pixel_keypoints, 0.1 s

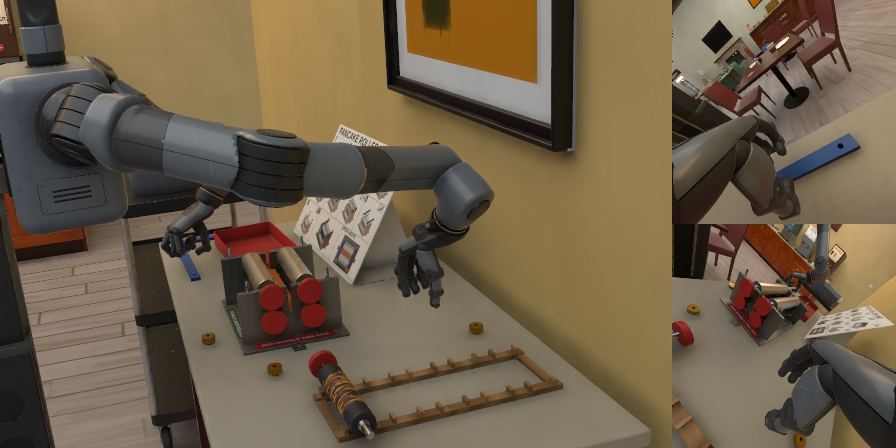R 147 118 1428, 8 95 31, -52 -22 82, 51, tips 17 13 124, 26 79 125, 6 81 125, -16 80 121. L -345 78 1948, 7 95 29, 89 -20 41, 18, tips 18 -21 108, 26 -67 107, 6 -44 74, -13 -40 66. Base. Camera 666, -8 -95 -31

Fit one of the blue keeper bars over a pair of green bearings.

R581502500t500500500i500500500m500501500r500501500 L346476500359548499346552501t500499500i501496502m500500501r500500501
